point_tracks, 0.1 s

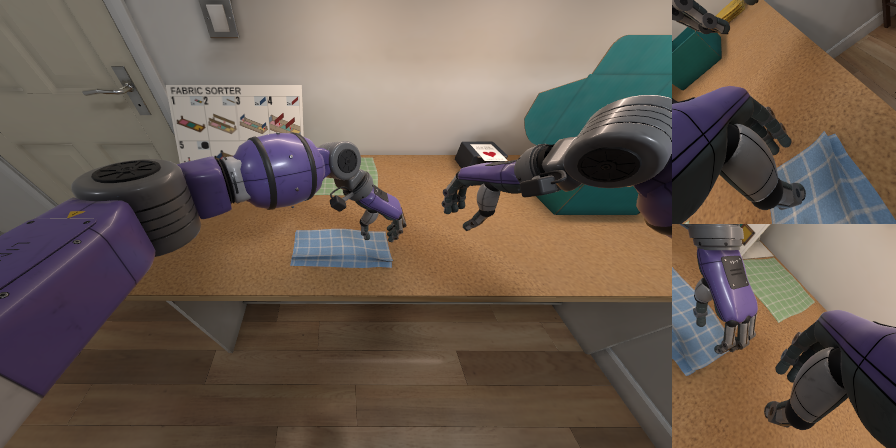R 240 -16 435, -1 69 73, -34 -68 64, 32, tips 15 23 124, 21 71 125, 4 70 125, -13 71 122. L 106 29 547, 0 70 72, -100 -1 1, 42, tips 15 -18 124, 21 -75 126, 4 -75 125, -12 -76 122. Base. Head 0 46. Camera 463, 0 -70 -72
0: (490.1, 159.4, 0.348)
1: (468.3, 223.8, 0.418)
2: (449.7, 206.2, 0.452)
3: (0.015, 0.023, 0.124)
4: (0.021, 0.071, 0.125)
5: (0.004, 0.070, 0.125)
6: (-0.013, 0.071, 0.122)
10: (386.5, 196.3, 0.461)
11: (365.7, 234.6, 0.547)
12: (391.3, 234.8, 0.547)
13: (0.015, -0.018, 0.124)
14: (0.021, -0.075, 0.126)
15: (0.004, -0.075, 0.125)
16: (-0.012, -0.076, 0.122)
base: (0.000, 0.000, 0.000)
head: (0.000, 0.802)

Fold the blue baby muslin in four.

0: (490.0, 159.4, 0.348)
1: (468.3, 223.8, 0.418)
2: (449.6, 206.2, 0.452)
5: (0.004, 0.069, 0.125)
10: (388.7, 206.1, 0.478)
11: (368.4, 241.7, 0.565)
12: (392.8, 241.8, 0.564)
13: (0.015, -0.019, 0.124)
head: (0.000, 0.804)
